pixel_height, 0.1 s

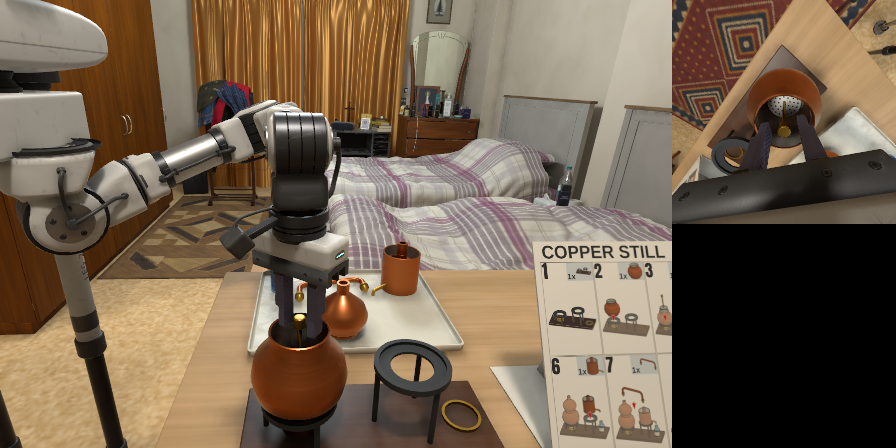R -37 289 426, 1 100 0, -85 1 53, 34. Base. Camera 477, 1 34 94, 100 -3 0

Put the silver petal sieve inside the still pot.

R299319189500500500504 B500500500
